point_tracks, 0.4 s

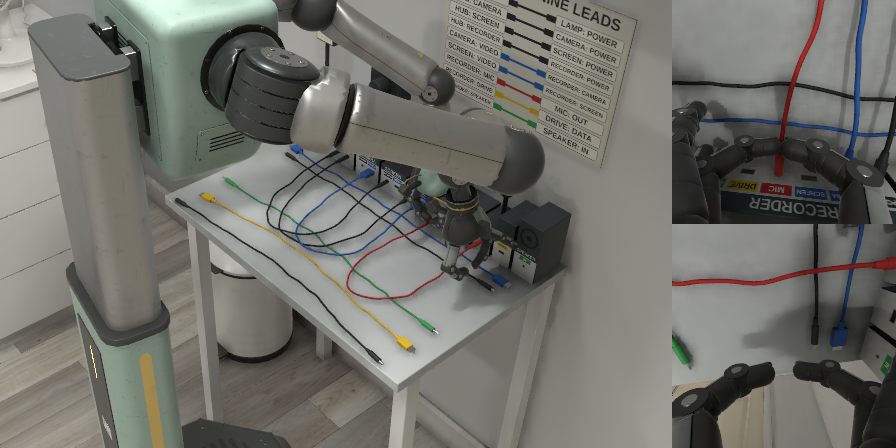R 258 91 1687, 18 82 54, 74 -47 48, 15, tips 0 -17 129, 23 103 129, 0 15 130, -23 103 129. L 198 -3 1859, 2 83 55, -65 -41 64, 0, tips 0 6 129, 23 -77 145, 0 -11 131, -23 -77 145. Base. Camera 1156, 2 -79 -61
0: (463.3, 218.7, 1.622)
1: (463.3, 274.8, 1.678)
2: (475.4, 265.8, 1.695)
3: (0.000, -0.017, 0.129)
4: (0.023, 0.103, 0.129)
5: (0.000, 0.015, 0.130)
6: (-0.023, 0.103, 0.129)
10: (430.8, 172.5, 1.793)
11: (425.2, 219.7, 1.865)
12: (432.0, 223.6, 1.852)
13: (0.000, 0.006, 0.129)
14: (0.023, -0.077, 0.145)
15: (0.000, -0.011, 0.131)
16: (-0.023, -0.077, 0.145)
base: (0.000, 0.000, 0.000)

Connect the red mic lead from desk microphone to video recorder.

0: (463.6, 218.7, 1.623)
1: (463.6, 274.8, 1.679)
2: (475.5, 265.9, 1.696)
10: (435.1, 168.9, 1.800)
11: (429.9, 215.9, 1.873)
12: (436.7, 219.7, 1.860)
13: (0.000, -0.005, 0.121)
14: (0.023, -0.078, 0.145)
15: (0.000, 0.009, 0.117)
